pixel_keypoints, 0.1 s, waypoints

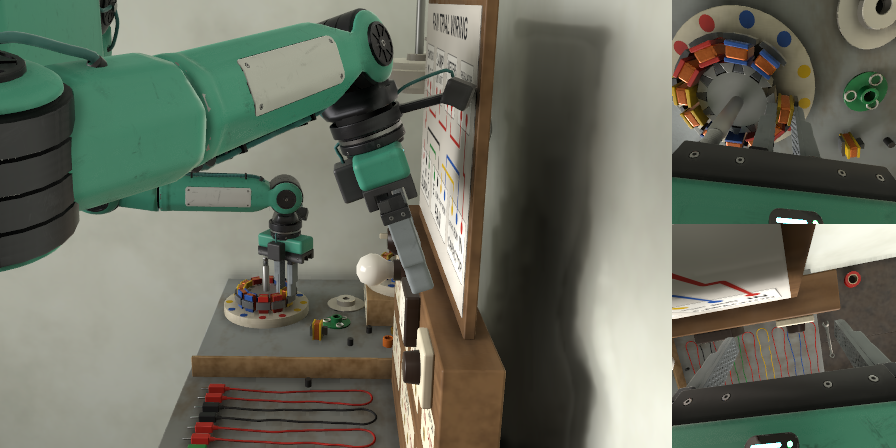R 77 32 722, 34 90 27, -1 30 -96, 110. L -106 138 1545, -1 95 30, 86 16 -48, 17. Base. Camera 653, 1 -96 -30

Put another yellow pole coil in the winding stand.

R538381499570517499582584499 L449517501455598502445595499 B500500500
